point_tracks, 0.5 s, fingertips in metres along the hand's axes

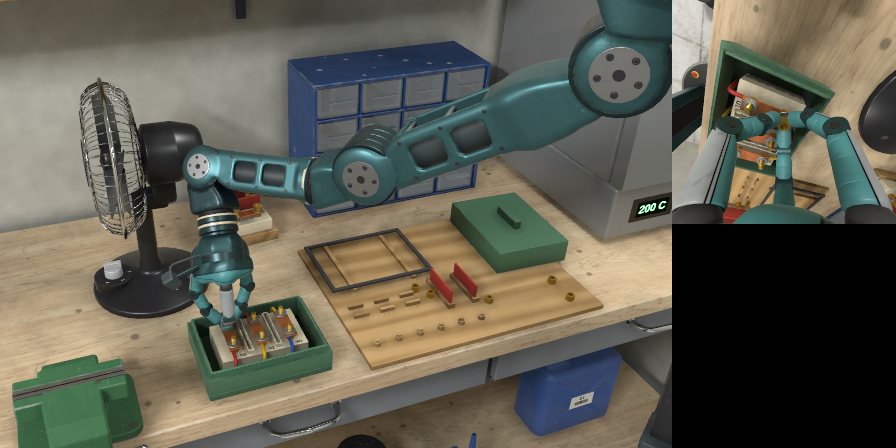R -177 149 1188, -2 85 53, -27 -52 81, 10, tips 0 -13 151, 12 7 151, -12 7 151. Base. Camera 833, 2 -85 -53
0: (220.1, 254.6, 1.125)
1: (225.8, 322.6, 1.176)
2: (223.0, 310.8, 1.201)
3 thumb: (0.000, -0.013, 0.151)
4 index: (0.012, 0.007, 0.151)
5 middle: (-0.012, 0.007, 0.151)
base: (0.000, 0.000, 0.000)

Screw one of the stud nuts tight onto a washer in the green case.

0: (219.0, 254.5, 1.124)
1: (220.8, 320.2, 1.180)
2: (227.1, 312.8, 1.196)
3 thumb: (0.000, -0.003, 0.145)
4 index: (-0.003, -0.001, 0.142)
5 middle: (0.003, -0.002, 0.142)
